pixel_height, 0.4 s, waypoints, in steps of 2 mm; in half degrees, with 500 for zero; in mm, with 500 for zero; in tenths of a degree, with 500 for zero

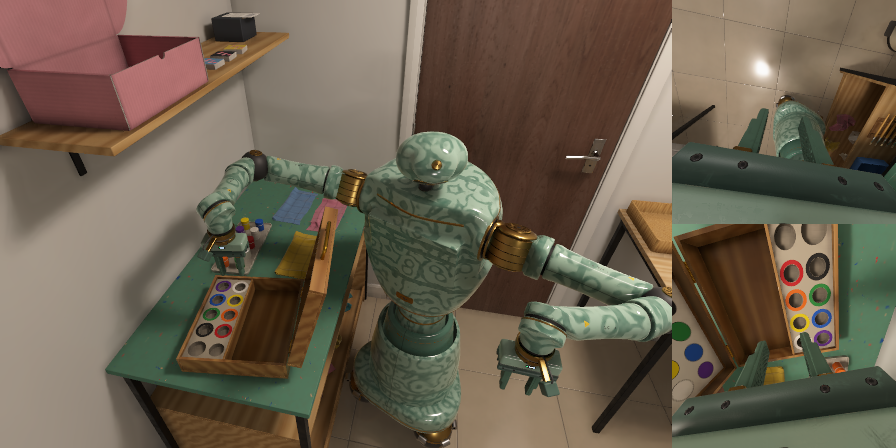R -307 750 790, 1 100 2, -100 0 7, 43. L 376 803 468, 0 100 0, -96 0 28, 41. Base. Camera 1750, -1 60 80, 100 2 0

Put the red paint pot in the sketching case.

R218281471500500500500 L515385474
